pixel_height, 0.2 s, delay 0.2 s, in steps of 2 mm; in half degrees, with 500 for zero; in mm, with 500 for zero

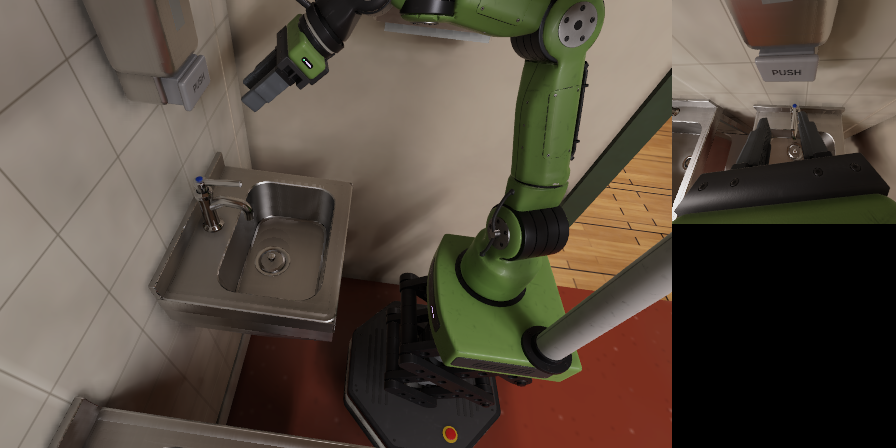R -108 312 511, -74 67 -7, -10 -1 99, 39. Camera 1538, 5 78 63, 100 -6 0

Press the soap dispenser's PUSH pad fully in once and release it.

R270092614500500495555
